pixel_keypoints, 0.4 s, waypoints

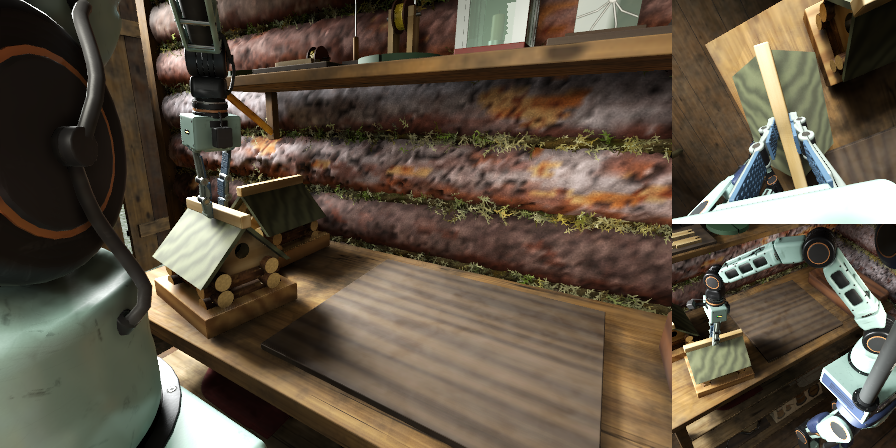R -250 -38 754, -8 92 38, 70 -22 67, 21. Base. Camera 391, -1 -96 -29

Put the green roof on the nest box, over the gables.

R377386503361478484397467519 B500500500
